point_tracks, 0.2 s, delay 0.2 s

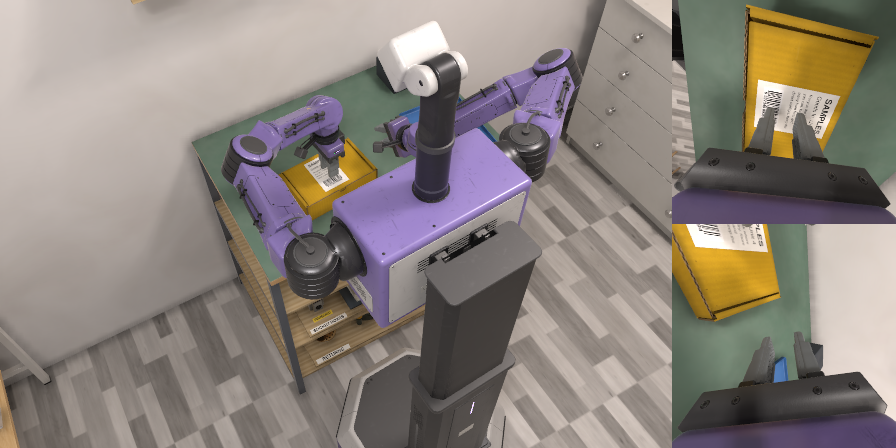R 127 -241 1810, -41 -18 89, -37 -86 -35, 30. L -17 -152 1819, 6 58 81, -55 -66 51, 28. Base. Camera 1475, -6 -59 -81
0: (404.9, 136.5, 1.703)
1: (385.6, 141.7, 1.819)
2: (379.1, 124.9, 1.802)
10: (325.3, 136.1, 1.722)
11: (323.7, 161.2, 1.832)
12: (333.4, 172.2, 1.807)
base: (0.000, 0.000, 0.000)

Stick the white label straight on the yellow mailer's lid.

0: (422.0, 111.2, 1.719)
1: (403.2, 120.7, 1.836)
2: (396.4, 103.9, 1.822)
10: (327.2, 144.0, 1.740)
11: (325.5, 168.6, 1.850)
12: (335.1, 179.5, 1.825)
